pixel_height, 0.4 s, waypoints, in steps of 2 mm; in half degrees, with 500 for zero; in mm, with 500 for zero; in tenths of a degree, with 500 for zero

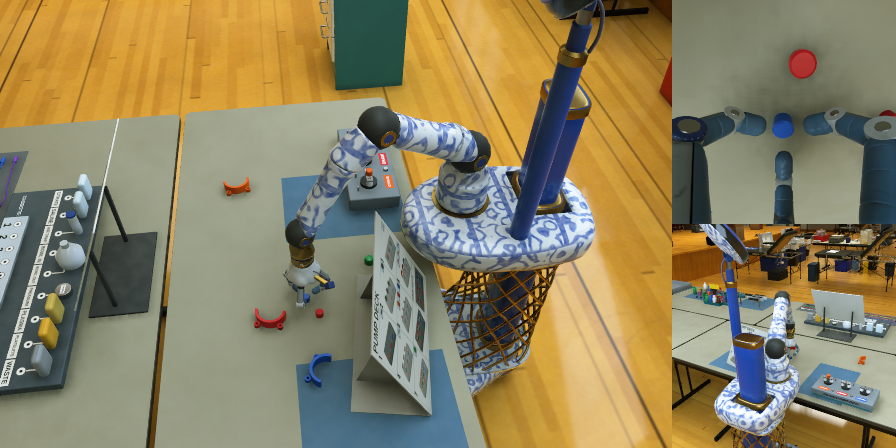R -103 1344 1000, 0 100 -1, -93 0 -36, 39, tips 0 -27 133, 24 14 133, -24 14 133. Base. Camera 2166, -1 73 69, 100 1 0

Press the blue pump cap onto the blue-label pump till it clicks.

R305298402500500500478t500508499i490494499m510495499 B500500500
